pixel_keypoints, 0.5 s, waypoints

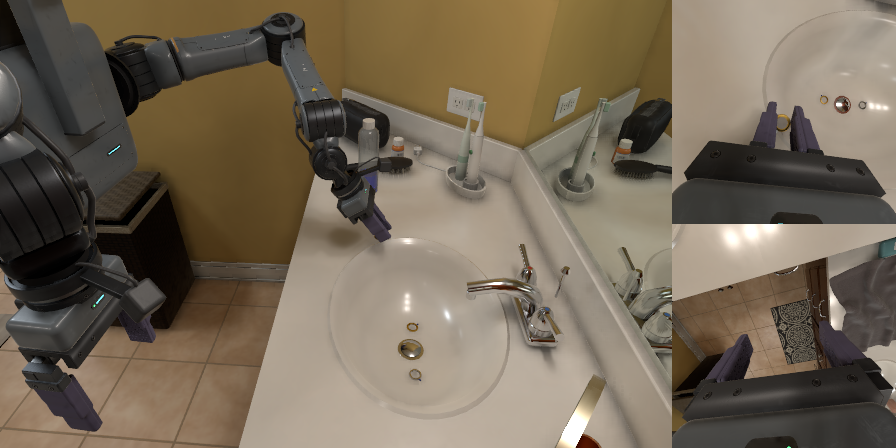R -232 154 441, 4 81 58, -15 58 -80, 94. L 105 16 937, 59 70 41, -13 58 -80, 22. Base. Camera 1515, -3 -81 -58

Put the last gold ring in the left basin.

R233594499307655500245795500 L560554461589625455590615435 B500500500
